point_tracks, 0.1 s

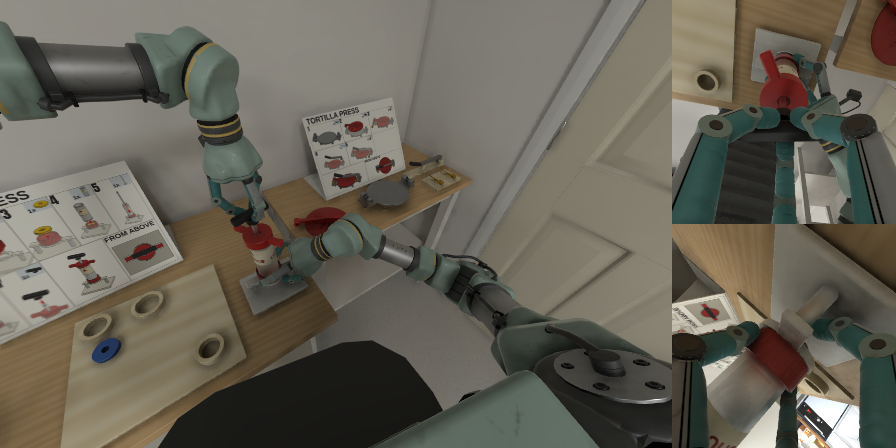R -157 120 625, -79 41 46, 25 89 -38, 61, tips 0 -33 146, 31 18 147, -37 28 148. L -173 -27 480, 1 73 69, 24 -67 70, 17, tips 0 15 144, 12 -6 143, -19 -10 146. Base. Camera 573, 0 -72 -69
0: (308.5, 253.1, 0.570)
1: (271.9, 254.9, 0.641)
2: (276.6, 285.1, 0.610)
3: (0.000, -0.033, 0.146)
4: (0.031, 0.018, 0.147)
5: (-0.037, 0.028, 0.148)
10: (229.1, 153.5, 0.398)
11: (252.3, 203.5, 0.494)
12: (243.0, 215.4, 0.467)
13: (0.000, 0.015, 0.144)
14: (0.012, -0.006, 0.143)
15: (-0.019, -0.010, 0.146)
base: (0.000, 0.000, 0.000)

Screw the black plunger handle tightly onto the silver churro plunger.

0: (308.6, 253.3, 0.571)
1: (272.4, 257.7, 0.638)
2: (276.3, 282.3, 0.613)
3: (0.000, -0.018, 0.140)
5: (-0.019, 0.011, 0.144)
10: (231.2, 156.1, 0.402)
11: (253.8, 208.3, 0.491)
12: (244.7, 213.3, 0.480)
13: (0.000, 0.004, 0.139)
14: (-0.002, 0.001, 0.135)
15: (0.002, 0.001, 0.134)
